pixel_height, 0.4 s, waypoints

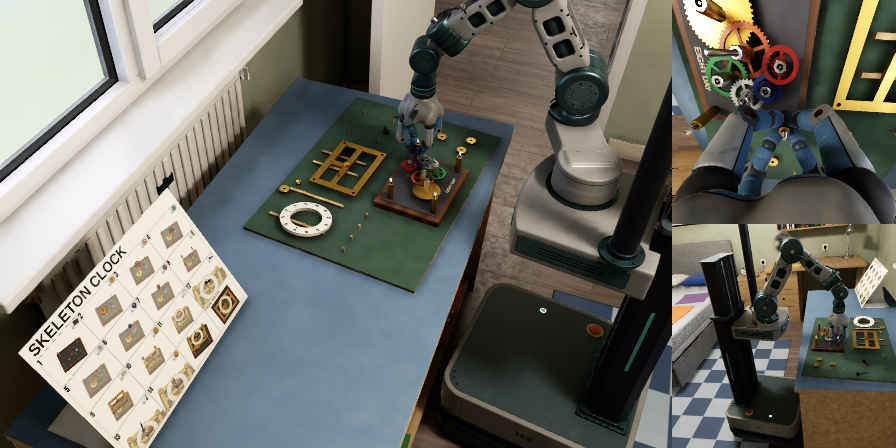R 206 1064 1383, 1 100 0, -35 0 94, 7, tips 0 -13 157, 13 0 157, 0 14 157, -13 0 157. Base. Camera 1139, 0 70 72, 100 0 0

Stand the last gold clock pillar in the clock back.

R417146070500500500504t500497500i503500500m500503500r497500500 B500500500
